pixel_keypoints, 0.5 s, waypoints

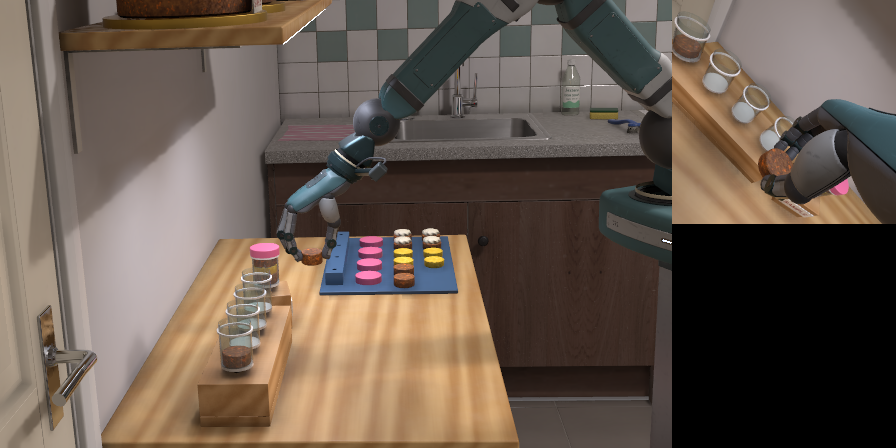R -39 46 1632, 4 96 27, -100 5 -6, 30, tips 15 25 124, 21 69 125, 4 69 125. Base. Camera 643, -3 -96 -26

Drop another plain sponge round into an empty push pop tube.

R426450434441561436418565433t501506499i500496500m500498499 B500500500
